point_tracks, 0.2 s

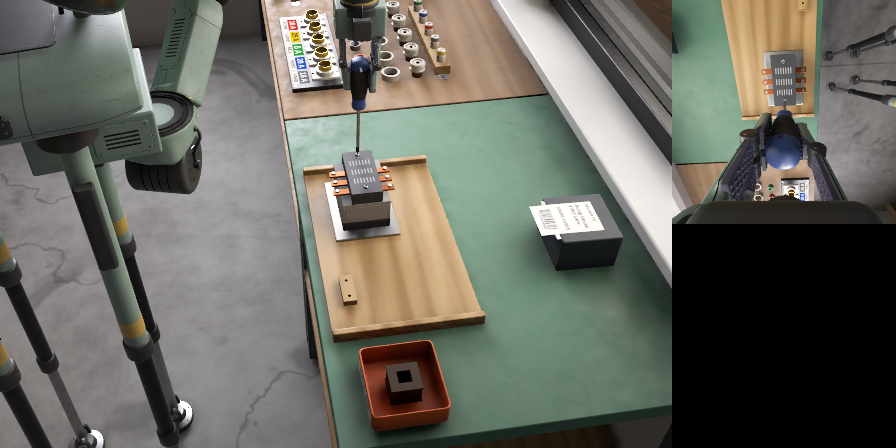R 41 -258 1334, 2 72 69, -100 7 -5, 31. Base. Camera 1012, -1 -72 -69
0: (358.5, 15.4, 1.251)
1: (372.4, 76.3, 1.335)
2: (343.9, 78.2, 1.333)
base: (0.000, 0.000, 0.000)

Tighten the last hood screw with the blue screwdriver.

0: (358.5, 18.4, 1.254)
1: (370.0, 79.9, 1.336)
2: (346.5, 80.0, 1.337)
